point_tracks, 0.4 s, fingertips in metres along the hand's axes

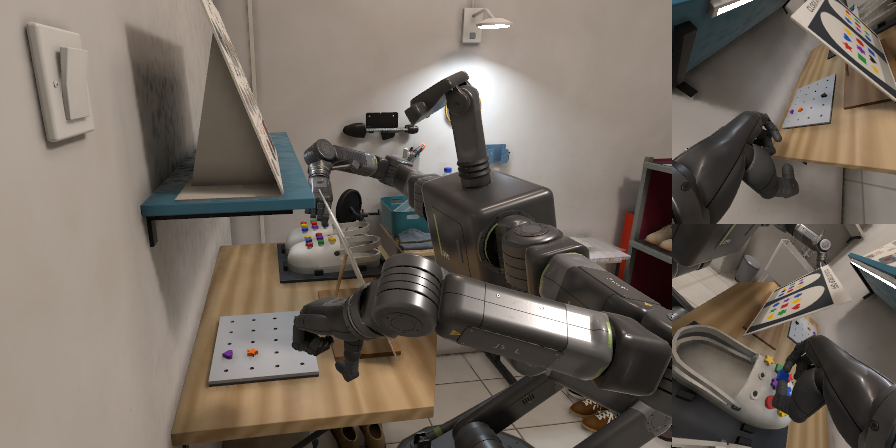R -35 8 1303, -6 98 16, 9 17 -98, 5, tips 18 31 106, 18 59 108, 7 44 67, -10 41 59, -22 40 54. L -15 195 679, -18 87 47, 66 46 -60, 23, tips 16 -20 106, 16 -73 107, 6 -44 74, -10 -40 66, -21 -39 59. Base. Camera 514, -1 -96 -29
0: (324.5, 182.3, 1.283)
1: (322.0, 225.1, 1.315)
2: (322.5, 226.7, 1.291)
3 thumb: (0.018, 0.031, 0.106)
4 index: (0.018, 0.059, 0.108)
5 middle: (0.007, 0.044, 0.067)
6 ring: (-0.010, 0.041, 0.059)
7 little: (-0.022, 0.040, 0.054)
10: (340.4, 292.5, 0.623)
11: (334.7, 369.0, 0.666)
12: (315.3, 350.1, 0.692)
13 thumb: (0.016, -0.020, 0.106)
14 index: (0.016, -0.073, 0.107)
15 middle: (0.006, -0.044, 0.074)
16 ring: (-0.010, -0.040, 0.066)
17 little: (-0.021, -0.039, 0.059)
base: (0.000, 0.000, 0.000)

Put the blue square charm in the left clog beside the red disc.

0: (326.1, 180.2, 1.306)
1: (326.5, 222.1, 1.341)
2: (327.6, 223.6, 1.320)
3 thumb: (0.018, 0.032, 0.105)
4 index: (0.019, 0.055, 0.106)
7 little: (-0.021, 0.040, 0.054)
10: (340.4, 292.7, 0.623)
11: (334.7, 369.2, 0.666)
12: (315.2, 350.2, 0.692)
13 thumb: (0.017, -0.020, 0.106)
14 index: (0.017, -0.074, 0.107)
15 middle: (0.006, -0.044, 0.073)
17 little: (-0.021, -0.039, 0.060)
